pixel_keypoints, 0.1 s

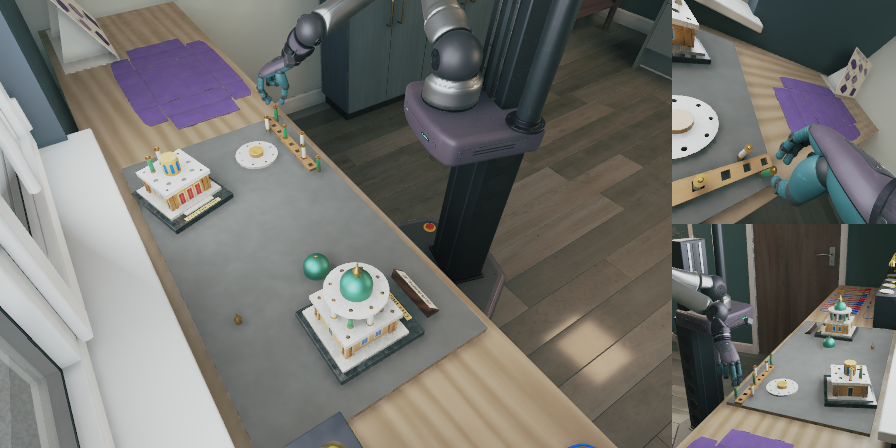R -177 -362 1324, 0 69 72, -97 -17 17, 24, tips 15 28 124, 24 66 125, 7 67 125, -10 40 66, -22 39 59. Base. Camera 798, -1 -69 -73

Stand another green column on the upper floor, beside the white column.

R434262508444320508433319507t500504500i500495500m500495500r500500500l500500499
